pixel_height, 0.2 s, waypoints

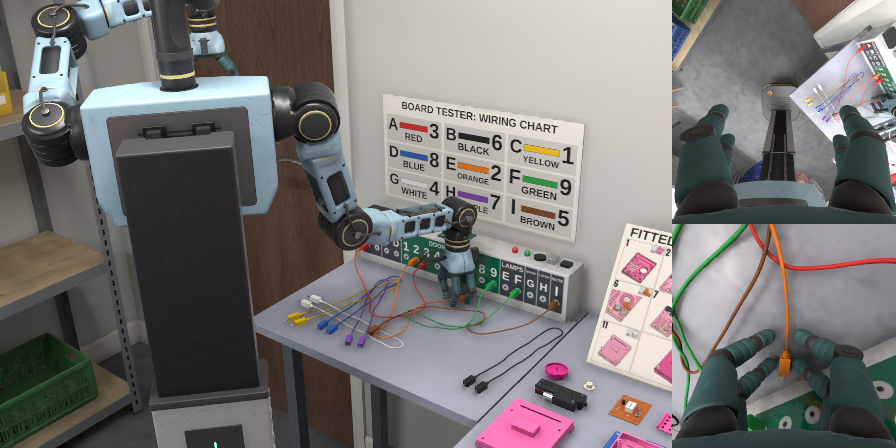R 243 921 1613, 0 100 0, -28 0 96, 17, tips 19 -17 131, 19 17 131, -19 17 131, -19 -17 131. L -306 406 1702, 0 100 0, 99 0 11, 112, tips 19 66 131, 19 -66 131, -19 -66 131, -19 66 131. Base. Camera 936, -2 40 91, 100 5 0

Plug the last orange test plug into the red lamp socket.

R456296014500500500491t500504500i500495500m500496500r500505500 L210089530 B500500500
